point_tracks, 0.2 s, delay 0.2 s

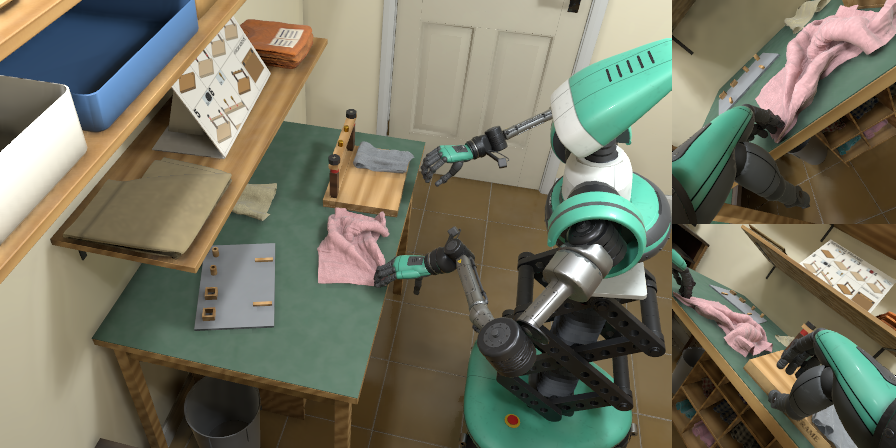R 291 -131 1913, -56 72 42, -77 -27 -57, 30, tips 15 24 124, 21 69 125, 4 69 125, -13 69 122, -28 71 109. L 168 162 1727, -22 69 69, 94 34 -4, 92, tips 15 7 124, 21 -101 125, 4 -100 125, -12 -101 121, -28 -99 105. Base. Camera 1286, 0 -74 -67
0: (458.0, 148.4, 1.863)
1: (438.0, 181.7, 1.927)
2: (426.6, 176.5, 1.899)
3: (0.015, 0.024, 0.124)
4: (0.021, 0.069, 0.125)
5: (0.004, 0.069, 0.125)
6: (-0.013, 0.069, 0.122)
7: (-0.028, 0.071, 0.109)
10: (410.5, 254.0, 1.644)
11: (416.7, 290.1, 1.725)
12: (377.5, 276.0, 1.729)
13: (0.015, 0.007, 0.124)
14: (0.021, -0.101, 0.125)
15: (0.004, -0.100, 0.125)
16: (-0.012, -0.101, 0.121)
17: (-0.028, -0.099, 0.105)
base: (0.000, 0.000, 0.000)

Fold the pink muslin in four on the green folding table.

0: (458.0, 148.4, 1.863)
1: (438.1, 181.7, 1.928)
2: (426.6, 176.5, 1.899)
6: (-0.012, 0.069, 0.122)
7: (-0.028, 0.072, 0.110)
10: (415.3, 256.0, 1.639)
11: (421.3, 292.0, 1.721)
12: (382.4, 278.1, 1.725)
13: (0.015, 0.006, 0.124)
14: (0.021, -0.099, 0.125)
15: (0.004, -0.099, 0.125)
16: (-0.013, -0.101, 0.121)
17: (-0.028, -0.101, 0.105)
